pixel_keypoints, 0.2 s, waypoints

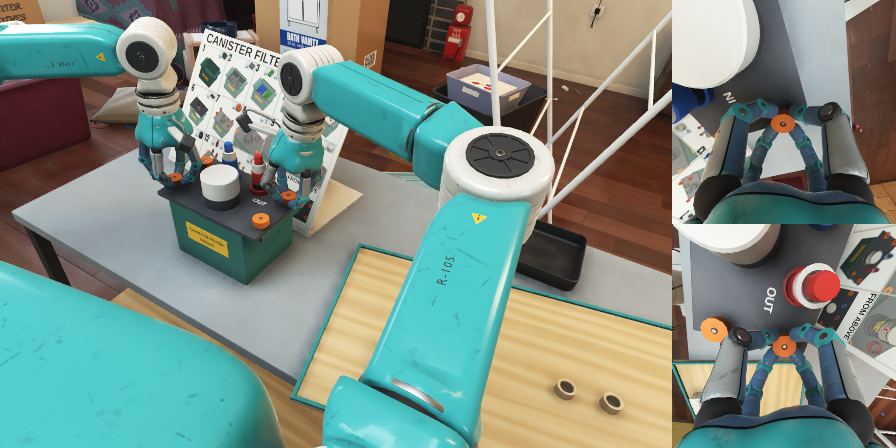R -77 -47 726, -21 69 69, 86 -20 47, 20, tips 0 -17 122, 17 0 123, 0 17 122, -16 0 122. L -273 -77 746, -7 77 63, -10 63 -77, 21, tips 0 17 121, 18 0 122, 0 -17 122, -16 0 122. Base. Camera 566, 6 -77 -63

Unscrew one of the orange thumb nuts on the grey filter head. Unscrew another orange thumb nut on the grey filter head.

R464364500448460502457450499t500507497i488500494m500490496r510500495 L325329500338435509337423491t500495498i489500495m500511494r510500495 B500500500
